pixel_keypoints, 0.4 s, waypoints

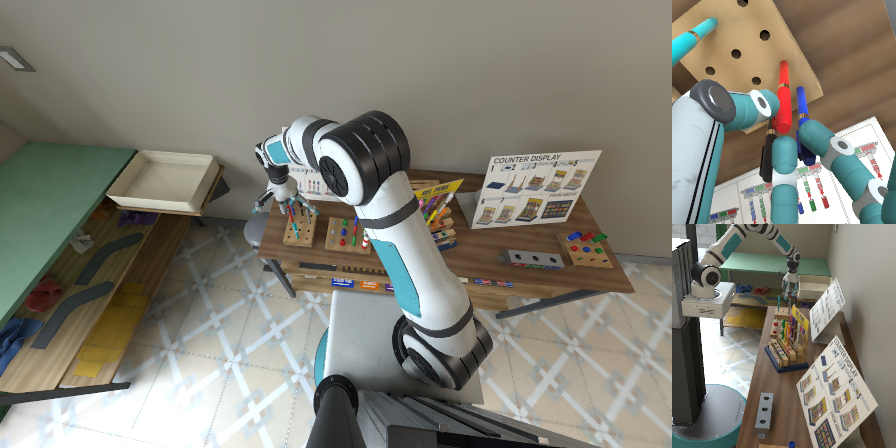R -179 -68 850, 0 52 86, 2 -86 52, 21, tips 0 -19 147, 112 -36 130, 11 15 147, -10 15 147, -112 -37 129. Base. Camera 843, 0 -51 -86

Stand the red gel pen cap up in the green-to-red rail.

R445441506451477509452468502t500502500i502499498m499499500r501498500l501501500 B500500500
